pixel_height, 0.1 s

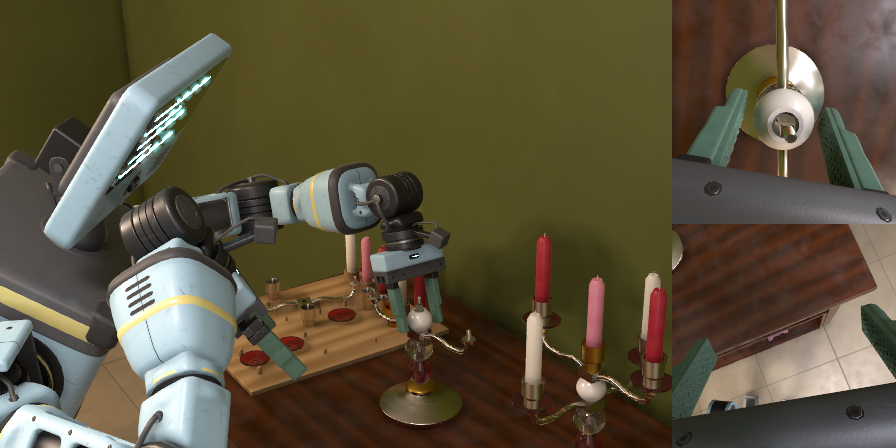R -93 574 1077, 54 82 20, 34 0 -94, 110. L 104 763 1497, 16 94 -29, -88 0 -47, 55. Base. Camera 928, -2 37 93, 100 4 0

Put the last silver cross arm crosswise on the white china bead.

R277343354 L417313174 B500500500
